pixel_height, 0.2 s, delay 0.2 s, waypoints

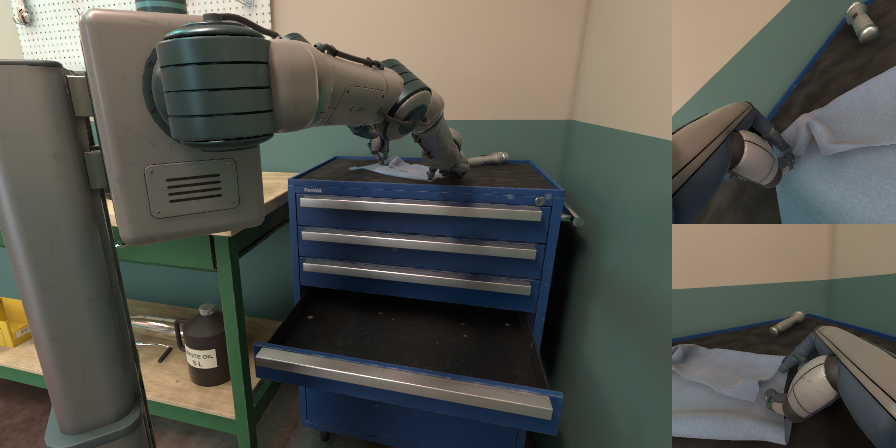R 280 201 1082, -19 67 72, 85 -26 46, 12, tips 19 26 122, 15 70 123, 6 37 87, -9 31 78, -18 32 70. L 150 203 1317, 16 98 13, -70 20 -68, 0, tips 15 -44 120, 17 -59 122, 7 -33 70, -8 -29 64, -17 -31 57. Camera 606, -1 30 95, 100 2 0

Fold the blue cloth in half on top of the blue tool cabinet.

R441172404498501499501t493498500i500500500m500500500r500500499l500500500 L384161399500500500500t503476487i505529487m500500500r499500499l501499502
